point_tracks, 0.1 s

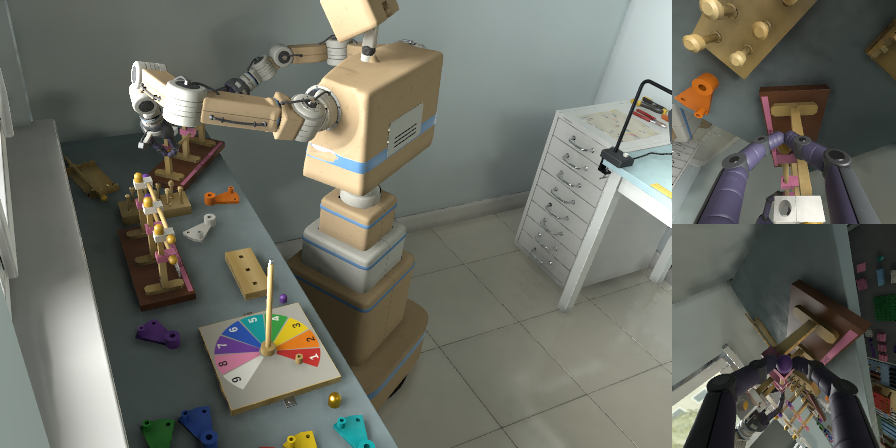R -409 -365 2038, -72 67 -16, 62 73 30, 15, tips 0 -15 146, 0 16 146. L -490 -207 1798, 3 51 86, -96 -22 16, 0, tips 0 7 146, 0 -7 147. Base. Camera 1051, 9 -81 -58
0: (238.1, 89.1, 2.057)
1: (207.4, 108.2, 2.033)
2: (214.5, 116.4, 2.044)
3: (0.000, -0.015, 0.146)
4: (0.000, 0.016, 0.146)
10: (155.2, 125.1, 1.695)
11: (163.4, 151.1, 1.799)
12: (169.7, 152.5, 1.796)
13: (0.000, 0.007, 0.146)
14: (0.000, -0.007, 0.147)
base: (0.000, 0.000, 0.000)

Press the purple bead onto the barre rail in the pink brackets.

0: (238.0, 89.2, 2.056)
1: (206.7, 107.7, 2.031)
2: (215.0, 117.3, 2.043)
3: (0.000, -0.019, 0.146)
4: (0.000, 0.020, 0.146)
10: (155.3, 125.0, 1.695)
11: (163.5, 151.0, 1.800)
12: (169.8, 152.4, 1.797)
13: (0.000, -0.022, 0.126)
14: (0.000, 0.036, 0.113)
